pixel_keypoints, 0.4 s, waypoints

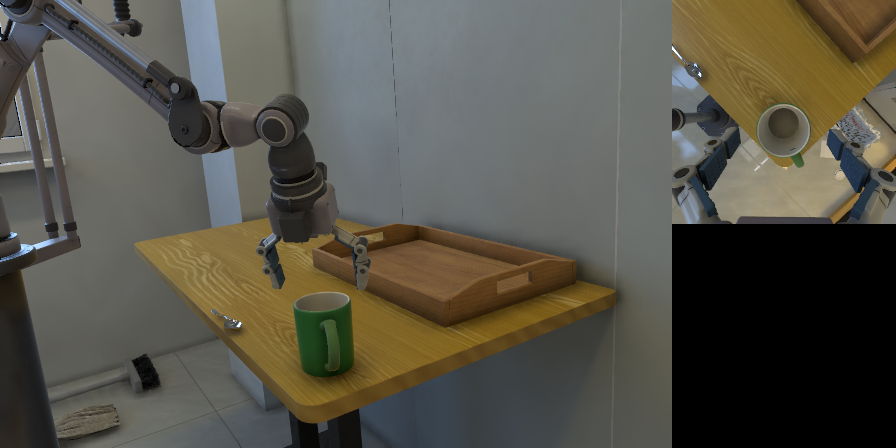R -21 82 734, 16 84 52, 96 -2 -27, 106. Camera 1078, -9 -97 -21

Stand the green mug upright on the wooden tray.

R471542526443644524533647523
